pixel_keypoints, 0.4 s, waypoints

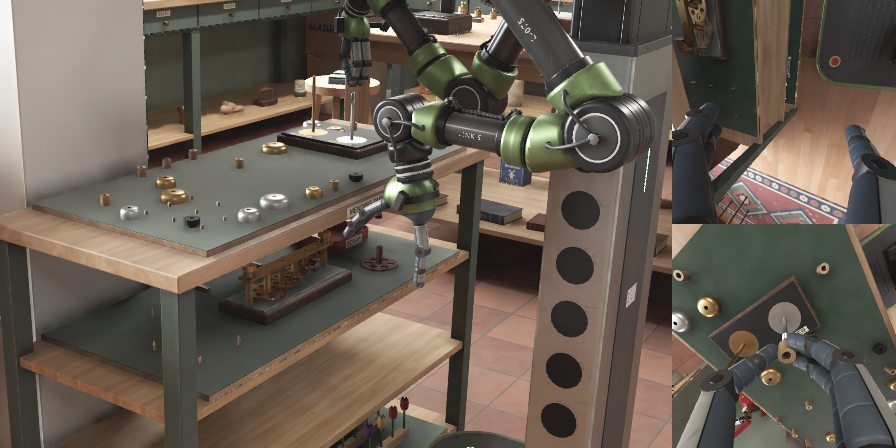R 38 -321 2228, -2 95 31, 43 29 -86, 8, tips 0 -13 145, 12 11 147, -12 13 147. L 84 48 1700, -34 80 50, 73 56 -39, 126, tips 0 75 145, 12 -74 147, -12 -74 147. Base. Camera 565, 3 -95 -31

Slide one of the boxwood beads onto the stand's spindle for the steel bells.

R517205503514286501519288504t500506498i500496498m500494498 L575455500 B500500500
